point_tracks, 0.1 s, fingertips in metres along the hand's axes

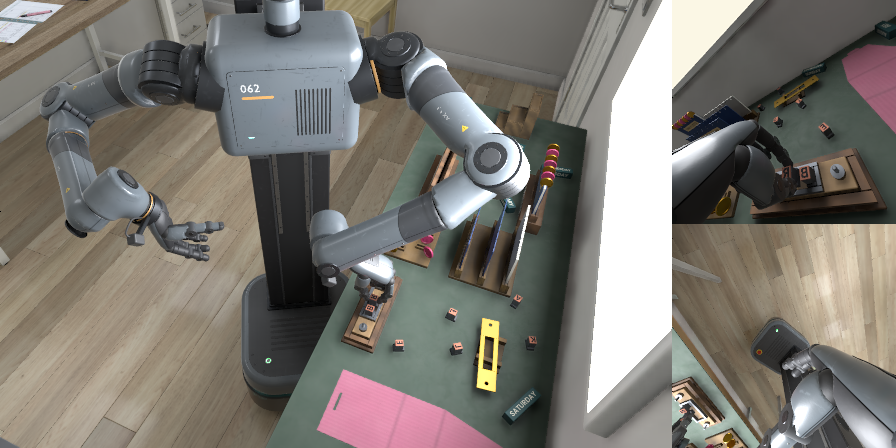R -259 33 1030, 89 12 44, -44 48 76, 96, tips 17 -13 122, 29 106 123, 6 107 125, -18 107 121. L 85 161 1122, -2 67 75, -100 -3 0, 3, tips 17 -33 123, 25 -60 124, 6 -45 63, -14 -43 56. Base. Camera 1009, 2 -67 -74
0: (147.4, 232.5, 0.976)
1: (216.4, 225.4, 0.986)
2: (202.1, 251.4, 1.073)
3 thumb: (0.017, -0.013, 0.122)
4 index: (0.029, 0.106, 0.123)
5 middle: (0.006, 0.107, 0.125)
6 ring: (-0.018, 0.107, 0.121)
10: (377.4, 262.3, 1.033)
11: (367.6, 294.6, 1.122)
12: (378.0, 295.0, 1.122)
13 thumb: (0.017, -0.033, 0.123)
14 index: (0.025, -0.060, 0.124)
15 middle: (0.006, -0.045, 0.063)
16 ring: (-0.014, -0.043, 0.056)
base: (0.000, 0.000, 0.000)

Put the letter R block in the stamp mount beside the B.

10: (377.0, 264.2, 1.032)
11: (368.0, 296.5, 1.121)
12: (376.9, 296.7, 1.121)
13 thumb: (0.020, -0.047, 0.119)
14 index: (0.024, -0.046, 0.119)
15 middle: (0.006, -0.044, 0.064)
16 ring: (-0.013, -0.043, 0.056)
